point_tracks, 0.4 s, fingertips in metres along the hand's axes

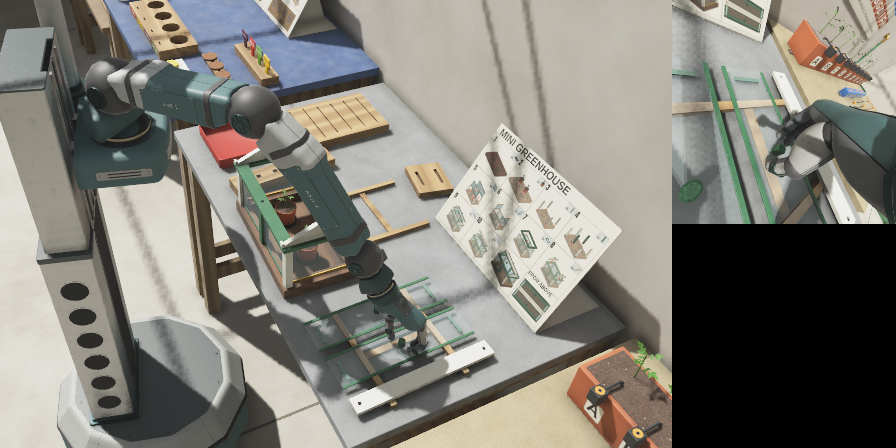R 143 250 1506, -9 71 70, 88 38 -27, 33, tips 15 23 124, 21 71 126, 4 71 126. Base. Camera 1233, 5 -73 -68
0: (410.6, 303.5, 1.423)
1: (390.1, 333.4, 1.513)
2: (412.6, 343.9, 1.499)
3 thumb: (0.015, 0.023, 0.124)
4 index: (0.021, 0.071, 0.126)
5 middle: (0.004, 0.071, 0.126)
base: (0.000, 0.000, 0.000)

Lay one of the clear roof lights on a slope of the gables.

0: (410.5, 303.5, 1.423)
1: (392.6, 334.6, 1.512)
2: (409.9, 342.6, 1.500)
3 thumb: (0.015, 0.029, 0.124)
4 index: (0.021, 0.065, 0.126)
5 middle: (0.004, 0.065, 0.126)
